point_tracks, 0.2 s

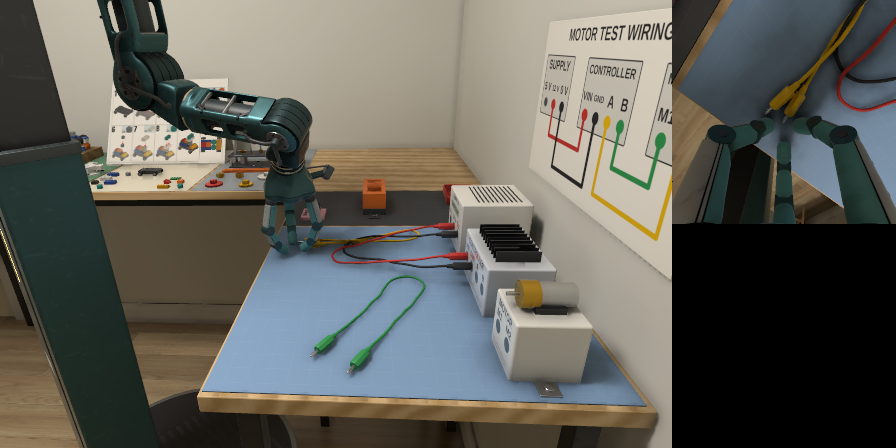R -80 35 812, 4 92 38, 18 37 -91, 27, tips 0 -22 153, 19 11 152, -19 11 153. Base. Camera 364, -3 -92 -39
0: (287.7, 180.9, 0.766)
1: (291.5, 236.8, 0.833)
2: (293.8, 246.9, 0.790)
3: (0.000, -0.022, 0.153)
4: (0.019, 0.011, 0.152)
5: (-0.019, 0.011, 0.153)
base: (0.000, 0.000, 0.000)

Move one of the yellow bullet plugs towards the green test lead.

0: (293.1, 182.0, 0.768)
1: (296.6, 237.6, 0.835)
2: (299.1, 247.8, 0.792)
4: (0.018, 0.011, 0.153)
